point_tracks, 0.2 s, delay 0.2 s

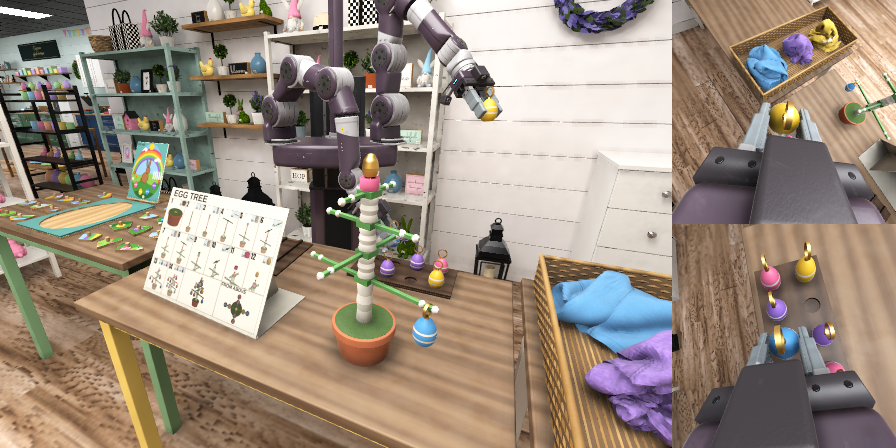R 174 44 1004, 57 82 -2, -49 32 -81, 40. L 387 -286 841, 27 88 -40, -94 13 -33, 40. Base. Camera 1269, -1 -93 -36
0: (369.7, 205.2, 1.006)
1: (395.8, 234.1, 1.028)
2: (389.0, 241.1, 0.980)
10: (467.3, 77.3, 0.889)
11: (478.1, 110.7, 0.831)
12: (496.6, 110.1, 0.851)
base: (0.000, 0.000, 0.000)

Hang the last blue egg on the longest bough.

0: (362.4, 198.1, 0.990)
1: (387.1, 230.8, 0.990)
2: (377.0, 235.8, 0.957)
10: (467.4, 77.3, 0.889)
11: (479.7, 110.7, 0.833)
12: (495.2, 110.2, 0.849)
